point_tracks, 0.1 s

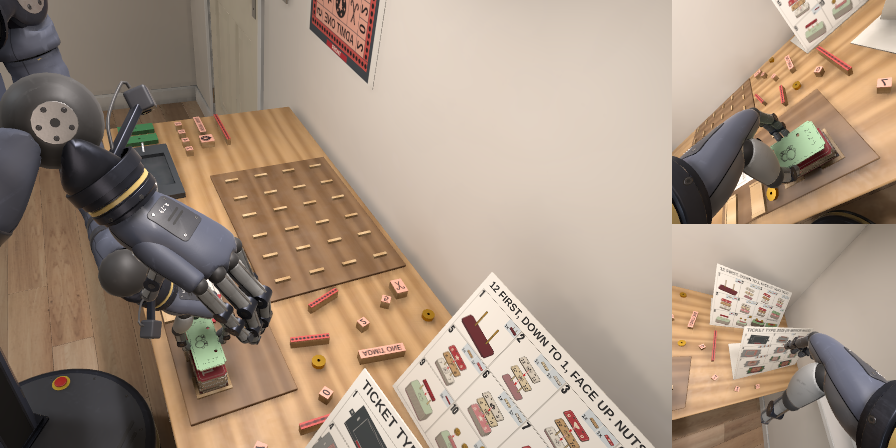R -134 80 538, -10 77 64, 98 19 -8, 96, tips 15 -12 123, 21 106 124, 4 106 125, -13 107 122, -28 104 102. L -240 211 964, -9 76 65, -91 21 -36, 47, tips 15 -15 124, 23 -77 125, 7 -77 125, -10 -43 56, -22 -41 51. Base. Camera 882, 10 -77 -64
0: (195.2, 209.4, 0.462)
1: (149.3, 290.4, 0.543)
2: (258.8, 313.2, 0.534)
3: (0.015, -0.012, 0.123)
4: (0.021, 0.106, 0.124)
5: (0.004, 0.106, 0.125)
6: (-0.013, 0.107, 0.122)
7: (-0.028, 0.104, 0.102)
10: (198.0, 294.3, 0.886)
11: (184.7, 344.0, 0.951)
12: (221.7, 333.4, 0.976)
13: (0.015, -0.015, 0.124)
14: (0.023, -0.077, 0.125)
15: (0.007, -0.077, 0.125)
16: (-0.010, -0.043, 0.056)
17: (-0.022, -0.041, 0.051)
base: (0.000, 0.000, 0.000)

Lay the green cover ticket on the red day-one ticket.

0: (195.3, 209.2, 0.462)
1: (149.4, 290.2, 0.543)
2: (258.8, 313.0, 0.534)
10: (198.5, 296.9, 0.890)
11: (189.1, 345.0, 0.958)
12: (217.9, 336.7, 0.977)
13: (0.016, -0.029, 0.123)
14: (0.023, -0.070, 0.124)
15: (0.007, -0.071, 0.124)
16: (-0.010, -0.044, 0.055)
17: (-0.021, -0.041, 0.052)
